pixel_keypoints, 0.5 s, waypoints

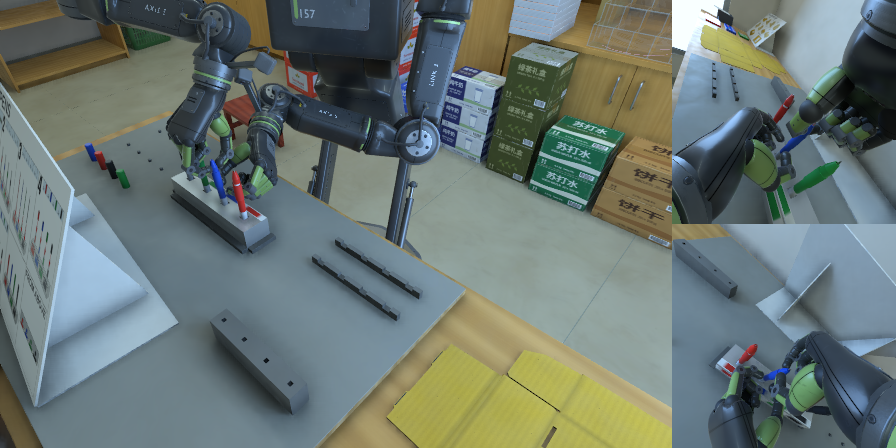R -206 -88 746, 9 74 67, -61 57 -55, 1, tips 21 34 106, 19 56 108, 7 45 62, -11 44 56, -22 42 50. L -198 -56 773, -70 70 -17, -64 -49 59, 8, tips 17 -31 106, 18 -63 108, 6 -43 74, -10 -40 66, -21 -39 59. Base. Camera 1361, -3 -75 -66

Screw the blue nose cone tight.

R352302477381398483368411477t497497500i499506500m500498507r500497506l500499503 L470385493417450491429463488t500500500i500499500m500500500r500500500l500500499 B500500500
